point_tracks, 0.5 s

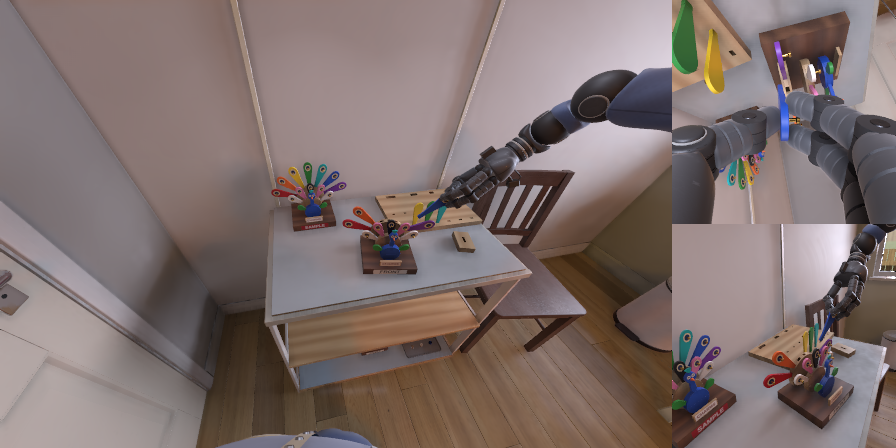R 327 -77 648, -68 57 46, -20 46 -86, 1, tips 0 -12 176, 15 10 178, -15 12 178. Base. Camera 1336, -1 -75 -66
0: (489.4, 168.1, 0.593)
1: (447.1, 195.1, 0.657)
2: (448.8, 197.6, 0.639)
3: (0.000, -0.012, 0.176)
4: (0.015, 0.010, 0.178)
5: (-0.015, 0.012, 0.178)
base: (0.000, 0.000, 0.000)

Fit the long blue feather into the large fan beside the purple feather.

0: (475.4, 180.7, 0.611)
1: (433.2, 203.0, 0.668)
2: (435.7, 206.9, 0.653)
3: (0.000, 0.002, 0.169)
4: (0.015, -0.002, 0.173)
5: (-0.015, 0.001, 0.174)
